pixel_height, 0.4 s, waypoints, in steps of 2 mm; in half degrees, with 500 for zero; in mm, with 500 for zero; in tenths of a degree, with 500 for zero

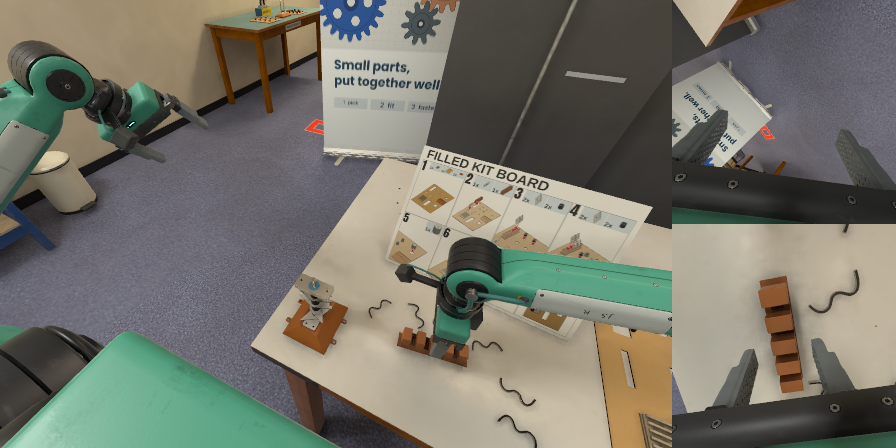R 196 545 253, 0 100 -1, 31 1 95, 55. L -317 290 542, 33 76 56, -83 51 -21, 110. Base. Camera 1385, 0 70 72, 100 0 0

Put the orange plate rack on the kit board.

R434342405 B500500500
